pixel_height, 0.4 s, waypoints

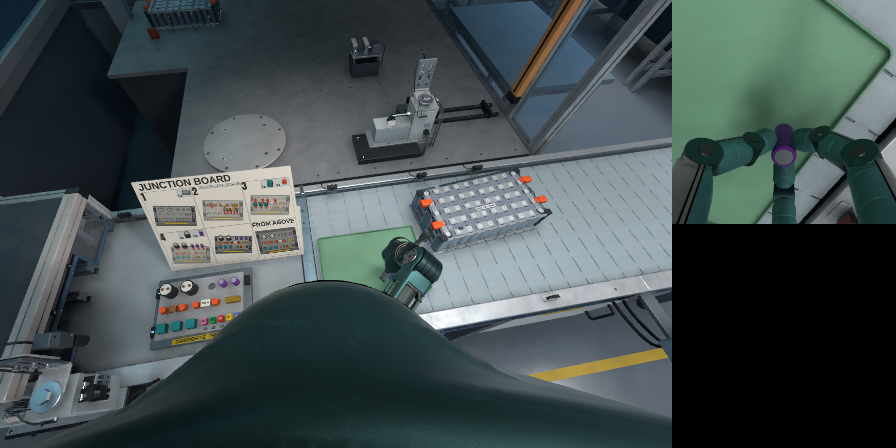R 169 789 286, 0 100 0, 17 0 -99, 16, tips 0 -16 153, 14 8 153, -14 8 152. Base. Camera 855, 0 87 50, 100 0 0

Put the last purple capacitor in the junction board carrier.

R376267111499486501485t500507497i491494496m507496496 B500500500
